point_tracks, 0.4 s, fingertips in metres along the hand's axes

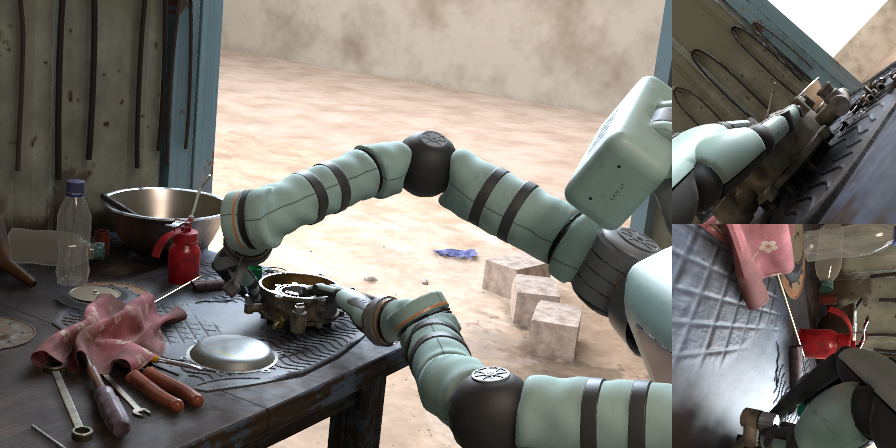R -120 100 1574, 35 68 64, -72 -24 65, 0, tips 12 32 104, 14 49 104, 6 38 52. L -8 154 1558, -47 60 64, 46 79 -40, 20, tips 58 -74 73, 26 -104 95, 4 -109 101. Camera 545, 9 -96 -25
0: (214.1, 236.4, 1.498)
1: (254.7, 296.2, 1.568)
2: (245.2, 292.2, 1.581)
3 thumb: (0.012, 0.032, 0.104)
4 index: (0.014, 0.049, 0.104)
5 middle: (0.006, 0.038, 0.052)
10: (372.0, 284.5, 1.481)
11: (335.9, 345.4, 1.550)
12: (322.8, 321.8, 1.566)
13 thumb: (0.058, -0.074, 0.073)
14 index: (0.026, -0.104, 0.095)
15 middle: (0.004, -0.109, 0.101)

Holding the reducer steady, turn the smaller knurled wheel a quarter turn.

0: (207.4, 234.5, 1.506)
1: (252.4, 296.6, 1.567)
2: (244.6, 292.2, 1.582)
3 thumb: (0.017, 0.058, 0.091)
4 index: (0.018, 0.026, 0.093)
5 middle: (0.006, 0.038, 0.053)
10: (369.4, 289.9, 1.487)
11: (332.5, 349.0, 1.556)
12: (323.9, 334.4, 1.567)
14 index: (0.023, -0.070, 0.104)
15 middle: (0.004, -0.109, 0.102)
